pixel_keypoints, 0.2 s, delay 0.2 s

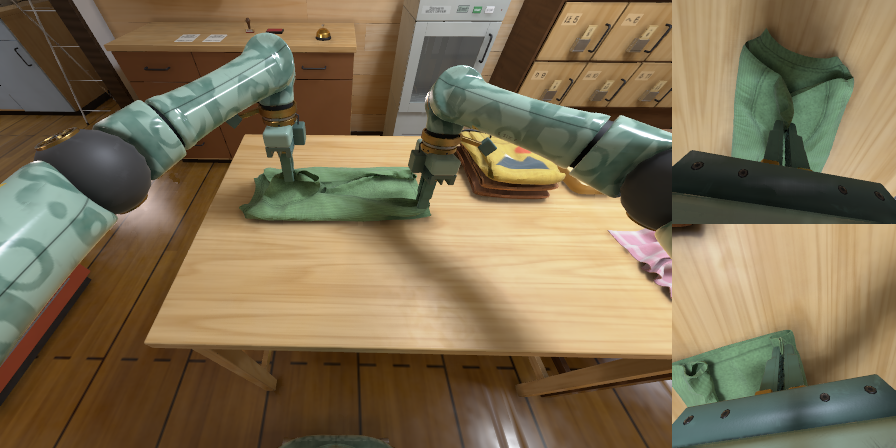R 190 -49 541, -2 77 63, 4 63 -77, 4. L -105 -112 554, 1 71 71, 1 -71 71, 5. Base. Head 0 50. Camera 416, 0 -64 -77

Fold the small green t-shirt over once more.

R597392530581463528584474518 L448362571457429563455440557 B500500500
